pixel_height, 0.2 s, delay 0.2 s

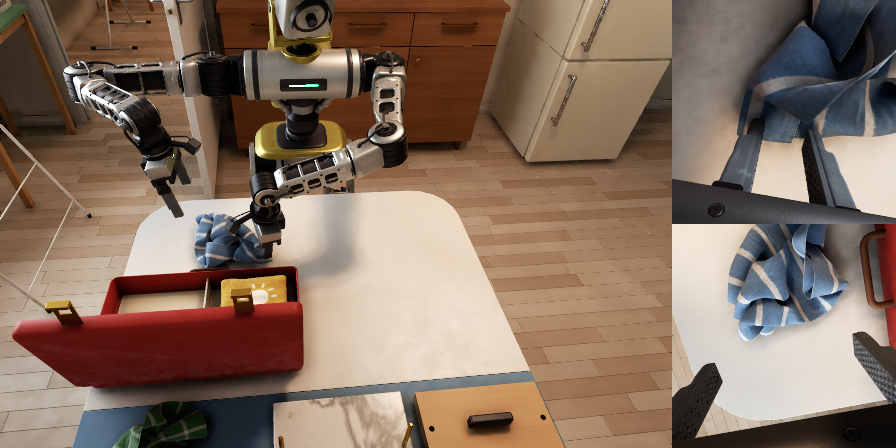R -338 679 808, 19 98 2, 11 0 -99, 110. L -151 823 783, -8 99 11, -37 -13 92, 33. Base. Camera 841, 2 68 73, 100 -3 0

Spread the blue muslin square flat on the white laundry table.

R180194161 L265248015501500500492 B500500500
